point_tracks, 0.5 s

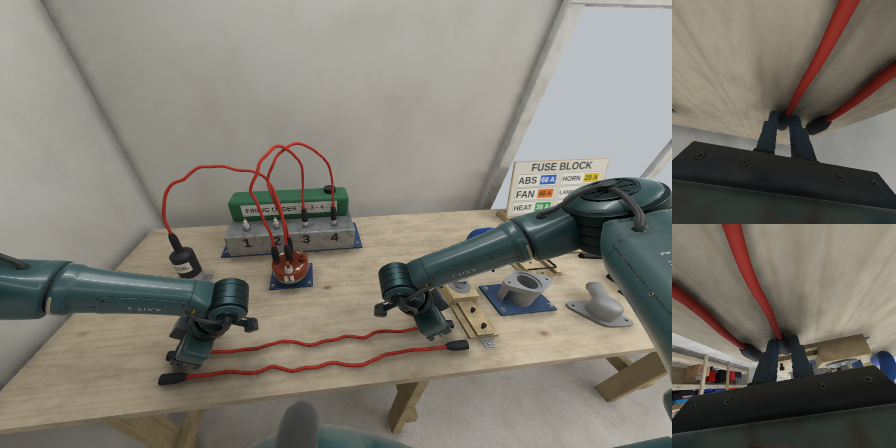R 246 230 518, 64 58 50, -12 -57 81, 18. L -322 268 465, -66 65 37, 11 57 -81, 18. Base. Camera 502, 0 -82 -57
0: (417.5, 301.5, 0.458)
1: (445.5, 330.4, 0.503)
2: (437.3, 315.2, 0.533)
10: (205.7, 324.1, 0.421)
11: (175.5, 362.0, 0.450)
12: (183.7, 343.1, 0.480)
base: (0.000, 0.000, 0.000)

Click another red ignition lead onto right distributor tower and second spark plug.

0: (420.1, 298.6, 0.451)
1: (443.2, 323.6, 0.508)
2: (438.9, 315.4, 0.523)
10: (201.8, 321.6, 0.414)
11: (178.1, 353.4, 0.457)
12: (182.2, 343.2, 0.473)
